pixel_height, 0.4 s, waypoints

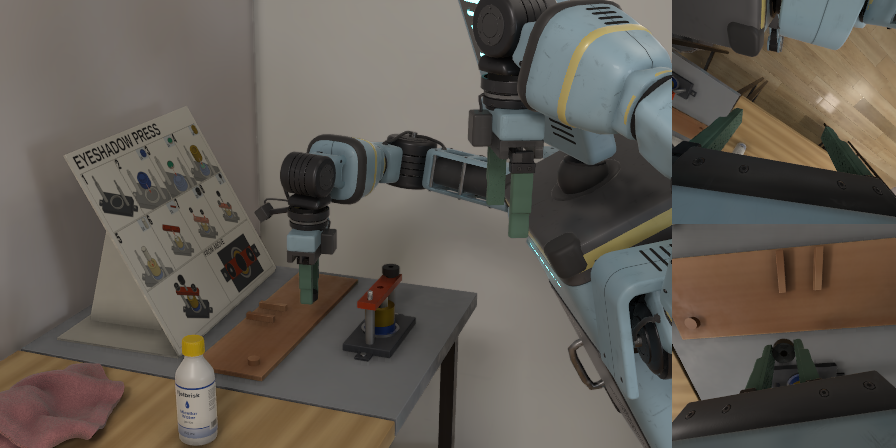R -49 618 1497, 0 100 0, 22 0 98, 27. L 191 323 1027, 0 100 0, 4 0 -100, 110. Base. Camera 693, 0 31 95, 100 1 0

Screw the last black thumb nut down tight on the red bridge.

R347269134500405499490 L505209370 B500500500
